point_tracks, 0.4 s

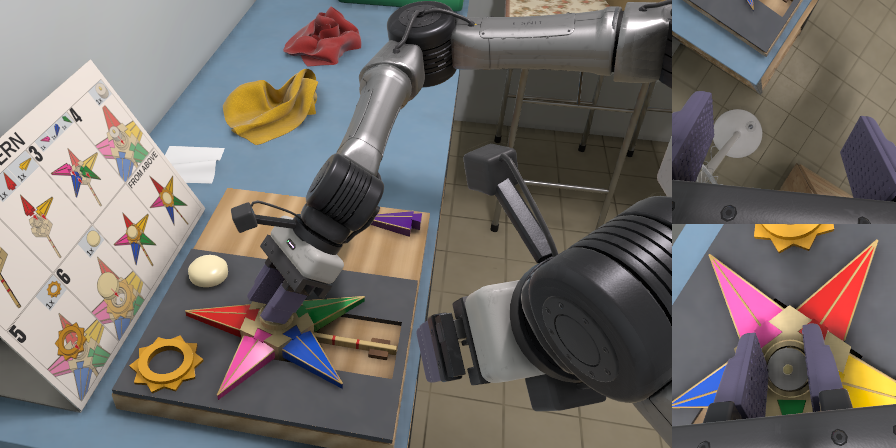R -84 101 853, -55 80 23, -51 -54 67, 29. L 118 82 474, -12 28 95, 98 -14 17, 94. Base. Camera 713, 0 -77 -63
0: (320.2, 226.5, 0.825)
1: (278.1, 314.2, 0.837)
2: (261.0, 290.5, 0.870)
10: (582.3, 313.3, 0.360)
11: (575.3, 325.8, 0.484)
12: (425.1, 353.1, 0.464)
base: (0.000, 0.000, 0.000)

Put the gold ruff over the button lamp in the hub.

0: (320.1, 225.3, 0.824)
1: (280.0, 315.9, 0.832)
2: (259.0, 286.9, 0.872)
